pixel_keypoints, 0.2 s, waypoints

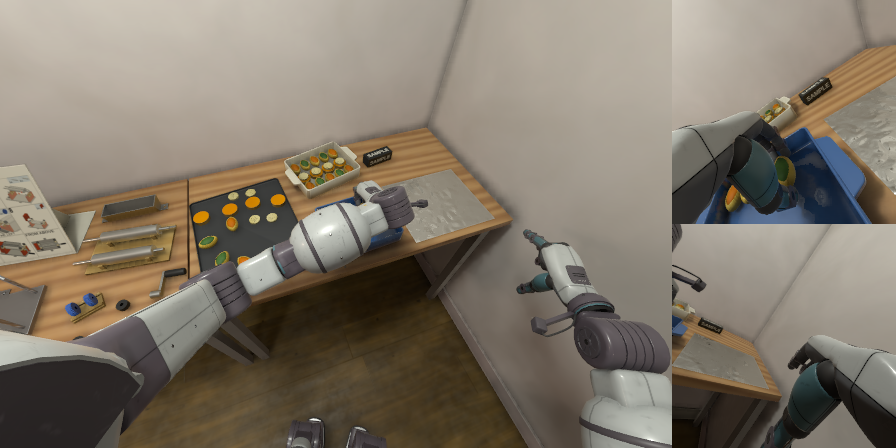R 480 94 656, 9 6 99, 14 -99 4, 86, tips 21 -14 152, 22 130 153, 9 54 93. L 101 -47 874, -7 44 90, 36 85 -39, 48, tips 21 -23 153, 34 -91 155, 9 -93 154. Base. Head 9 53. Camera 1518, 0 -60 -80

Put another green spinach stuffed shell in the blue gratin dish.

R724562500686587500690521500t500500500i500500500m500500500 L535451509532489512525470505t501497499i500502500m500502500 B500500500
